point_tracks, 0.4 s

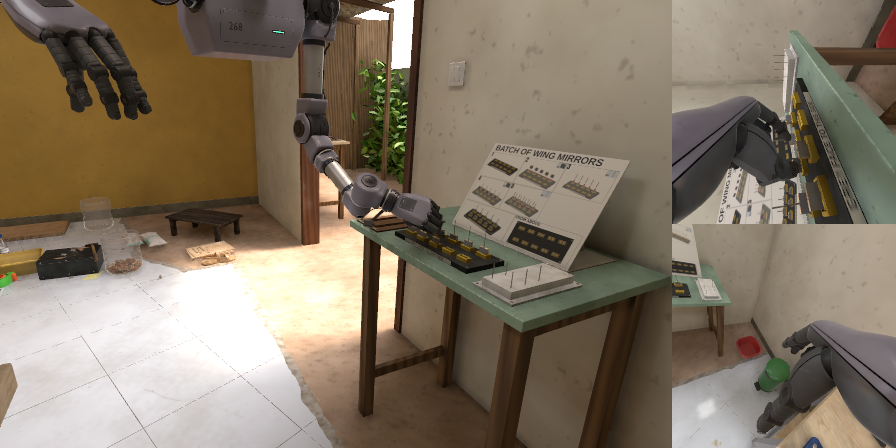R -293 -152 500, 6 89 46, 89 16 -43, 96, tips 15 -12 123, 26 105 124, 5 106 125, -16 106 122, -40 102 103. L 272 20 1074, 74 46 49, -51 -9 85, 18, tips 15 -23 124, 22 -69 125, 5 -43 72, -11 -41 63, -27 -37 57. Base. Camera 384, 1 -95 -30
0: (69.2, -5.5, 0.446)
1: (76.6, 102.3, 0.525)
2: (134.7, 104.8, 0.475)
3: (0.015, -0.012, 0.123)
4: (0.026, 0.105, 0.124)
5: (0.005, 0.106, 0.125)
6: (-0.016, 0.106, 0.122)
7: (-0.040, 0.102, 0.103)
10: (406.4, 209.2, 1.015)
11: (430.0, 229.7, 1.090)
12: (440.1, 231.2, 1.058)
13: (0.015, -0.023, 0.124)
14: (0.022, -0.069, 0.125)
15: (0.005, -0.043, 0.072)
16: (-0.011, -0.041, 0.063)
17: (-0.027, -0.037, 0.057)
base: (0.000, 0.000, 0.000)

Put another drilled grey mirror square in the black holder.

0: (69.3, -5.5, 0.446)
1: (76.7, 102.3, 0.525)
2: (134.8, 104.8, 0.475)
10: (408.3, 185.1, 1.055)
11: (422.6, 215.4, 1.129)
12: (433.7, 217.1, 1.095)
13: (0.015, -0.021, 0.124)
14: (0.022, -0.072, 0.125)
15: (0.005, -0.044, 0.074)
16: (-0.012, -0.041, 0.065)
17: (-0.027, -0.038, 0.059)
